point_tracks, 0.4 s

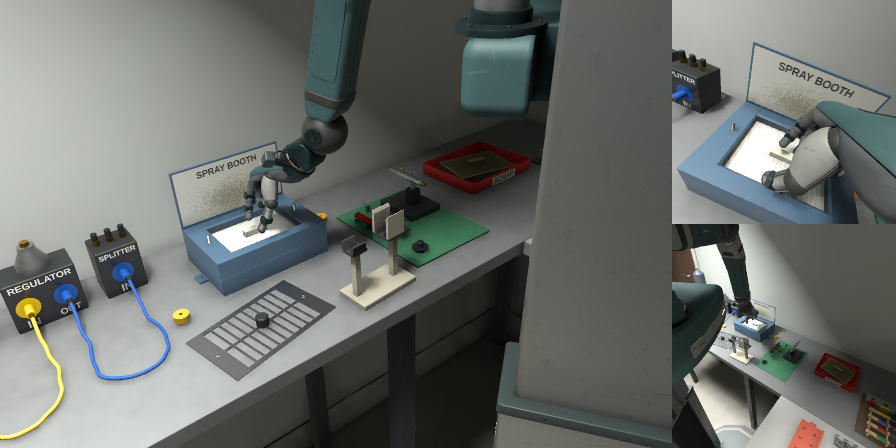R -150 -9 1034, -28 91 29, -54 -40 74, 25, tips 15 19 124, 15 74 126, 6 43 74. Camera 590, -7 -87 -49
0: (270.8, 157.5, 0.999)
1: (259.9, 223.2, 1.017)
2: (249.6, 213.8, 1.050)
3: (0.015, 0.019, 0.124)
4: (0.015, 0.074, 0.126)
5: (0.006, 0.043, 0.074)

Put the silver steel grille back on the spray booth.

0: (268.4, 172.1, 0.921)
1: (265.2, 243.7, 0.941)
2: (250.3, 235.0, 0.969)
3: (0.015, 0.020, 0.124)
